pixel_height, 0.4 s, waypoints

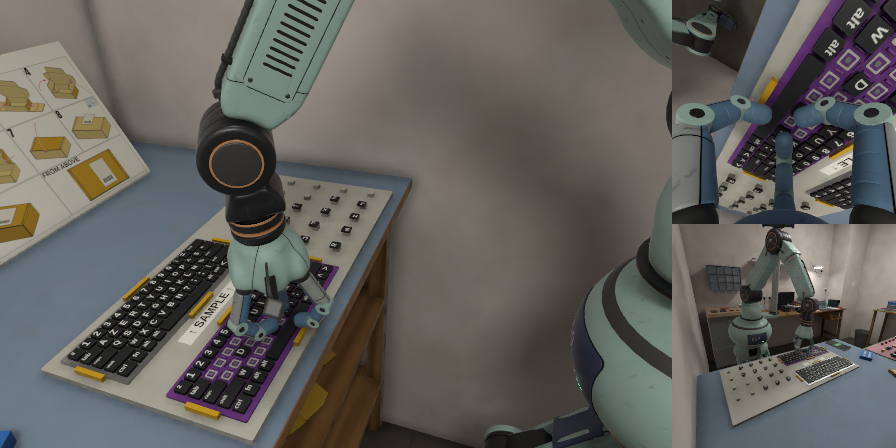R -74 422 457, 10 99 10, -94 7 32, 25, tips 0 -21 132, 17 9 129, -18 11 133. Base. Camera 435, -1 52 85, 100 2 0

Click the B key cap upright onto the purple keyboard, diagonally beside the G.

R286318018500500499503t500501501i503503507m500500500 B500500500
